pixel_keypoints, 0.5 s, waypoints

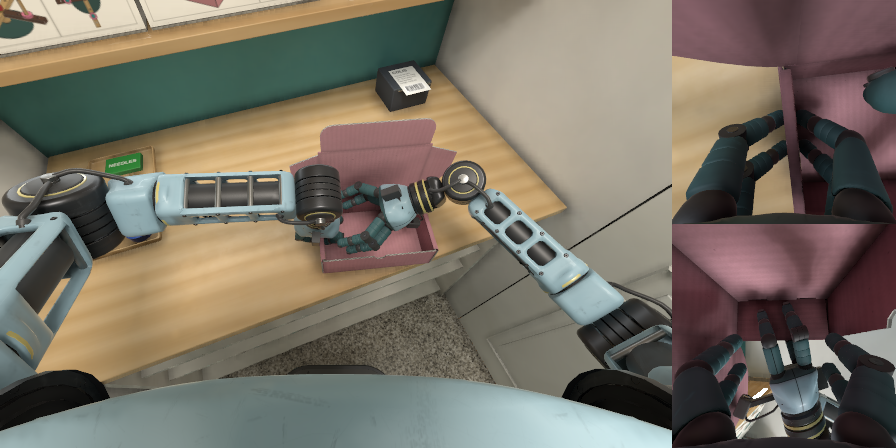R 20 -4 576, -88 29 37, 7 86 -51, 86, tips 18 -51 131, 19 51 131, -19 52 131, -19 -52 131. L -42 17 630, -8 27 96, 100 5 6, 6, tips 19 18 130, 19 -4 129, -19 1 127, -19 24 130. Base. Head 0 60. Camera 584, 0 -50 -86

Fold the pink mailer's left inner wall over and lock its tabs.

R568467500507461502512534497t500500500i500500500m500500500r500500499 L479488499484512499475512499t500497500i501507497m500503499r500495499 B500500500
